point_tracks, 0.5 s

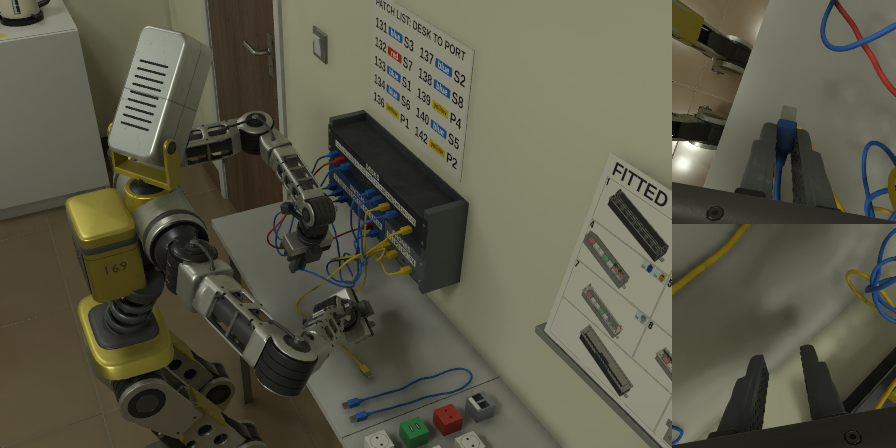R 67 210 1707, 36 14 92, -40 -87 29, 28. L -92 100 1811, -27 61 75, 84 -24 49, 14. Base. Camera 1245, 0 -82 -57
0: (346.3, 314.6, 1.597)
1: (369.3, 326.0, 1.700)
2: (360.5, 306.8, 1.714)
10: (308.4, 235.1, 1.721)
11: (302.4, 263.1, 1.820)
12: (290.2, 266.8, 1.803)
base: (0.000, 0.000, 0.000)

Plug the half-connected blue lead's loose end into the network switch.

0: (349.9, 299.3, 1.588)
1: (369.4, 332.3, 1.668)
2: (359.7, 316.1, 1.697)
10: (299.8, 221.6, 1.725)
11: (303.6, 245.0, 1.831)
12: (295.4, 245.0, 1.830)
